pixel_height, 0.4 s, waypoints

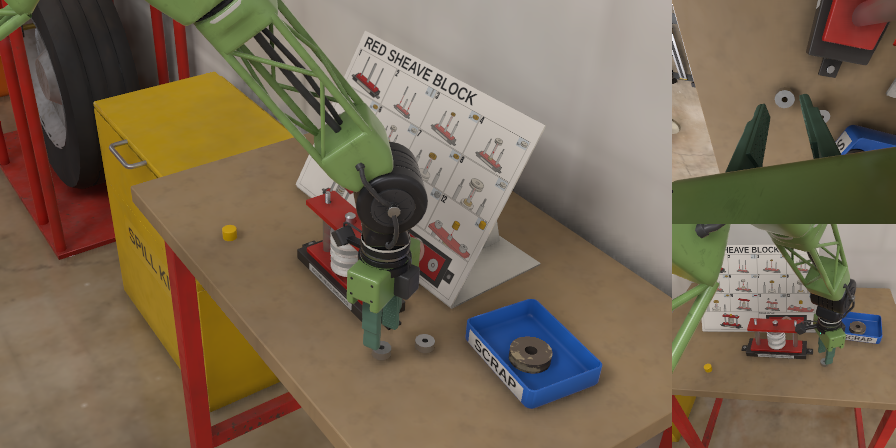R 67 819 917, 0 100 0, 55 0 84, 40. Base. Camera 857, 0 57 82, 100 -1 0

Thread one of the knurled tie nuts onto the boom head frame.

R379353002 B500500500
